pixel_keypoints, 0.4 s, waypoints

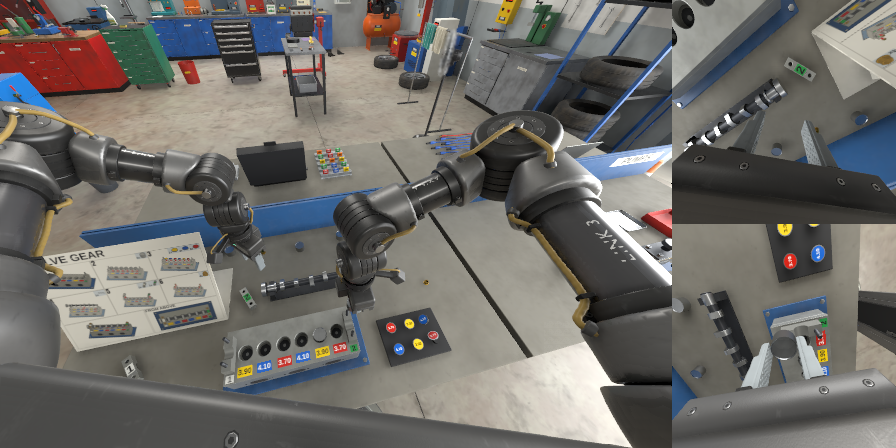R 45 195 567, 0 66 75, 22 73 -64, 35. L -239 106 648, 1 66 75, -82 -42 38, 52. Base. Camera 737, 0 -66 -75

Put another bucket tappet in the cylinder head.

R500621516498634508502662518 L380478552385516533406523559 B500500500
